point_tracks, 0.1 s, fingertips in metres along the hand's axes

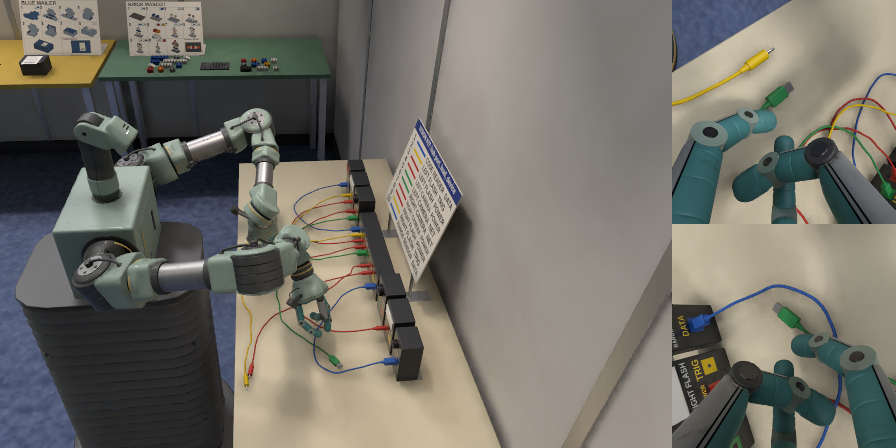R -30 268 1375, 34 93 16, -56 7 82, 24, tips 0 28 102, 13 8 146, -14 8 146. L -223 34 1671, -11 30 95, -9 -95 30, 24, tips 0 -28 102, 14 -8 146, -14 -8 146. Base. Camera 1127, 4 -80 -60
0: (306.5, 285.7, 1.356)
1: (327.9, 329.4, 1.357)
2: (318.5, 327.8, 1.393)
3 thumb: (0.000, 0.028, 0.102)
4 index: (0.013, 0.008, 0.146)
5 middle: (-0.014, 0.008, 0.146)
10: (261.7, 222.1, 1.557)
11: (262.2, 227.2, 1.677)
12: (262.9, 240.8, 1.664)
13 thumb: (0.000, -0.028, 0.102)
14 index: (0.014, -0.008, 0.146)
15 middle: (-0.014, -0.008, 0.146)
base: (0.000, 0.000, 0.000)

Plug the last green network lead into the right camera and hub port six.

0: (306.6, 292.1, 1.366)
1: (330.2, 334.6, 1.363)
2: (320.8, 334.0, 1.399)
4 index: (0.014, 0.009, 0.146)
10: (262.0, 228.6, 1.565)
11: (262.5, 230.9, 1.686)
12: (263.1, 244.7, 1.676)
13 thumb: (0.000, -0.028, 0.103)
14 index: (0.013, -0.008, 0.146)
15 middle: (-0.014, -0.008, 0.147)
